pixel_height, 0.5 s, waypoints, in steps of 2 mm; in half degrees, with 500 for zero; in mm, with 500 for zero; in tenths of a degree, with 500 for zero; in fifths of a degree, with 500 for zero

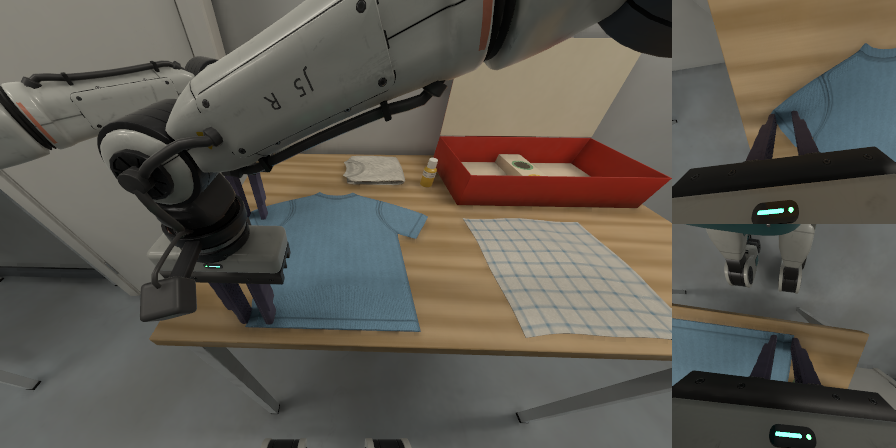R -121 333 158, 0 100 0, -100 0 3, 27. L -188 333 397, 0 100 0, 100 0 -3, 29. Base. Head 0 43. Camera 1168, 0 68 73, 100 0 0

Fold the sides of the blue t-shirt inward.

R259313416500500500489 L256212417500500500489 B500500500 E501499
